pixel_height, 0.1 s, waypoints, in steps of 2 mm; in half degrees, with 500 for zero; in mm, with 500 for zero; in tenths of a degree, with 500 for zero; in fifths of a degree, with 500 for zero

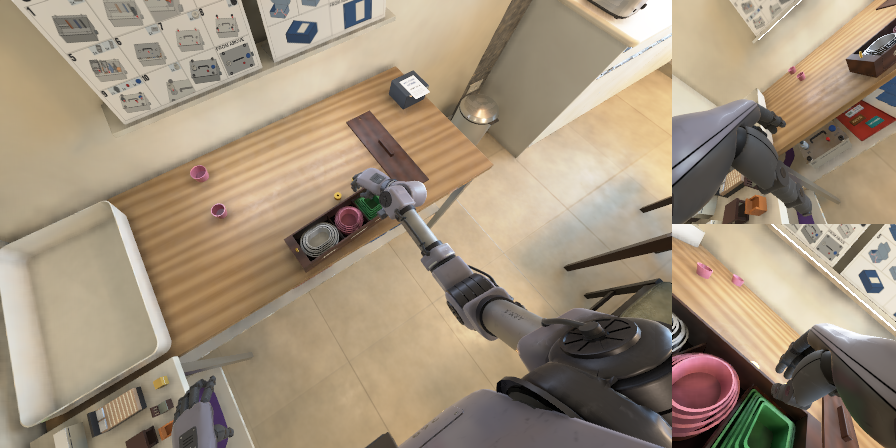R 81 834 465, -21 96 21, -69 -29 66, 14, tips 15 32 124, 22 61 125, 5 61 125, -11 40 66, -27 38 59. L -264 731 -144, -7 99 11, 51 12 -85, 96, tips 15 12 123, 26 -105 124, 5 -106 125, -16 -106 122, -40 -102 103. Base. Head -31 68. Camera 1731, 0 92 38, 100 0 0

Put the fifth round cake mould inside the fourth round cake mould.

R359190449500500500501t500499500i500500500m500501500r500500500l500500500 L217406501500500499500 B551505548 E501500
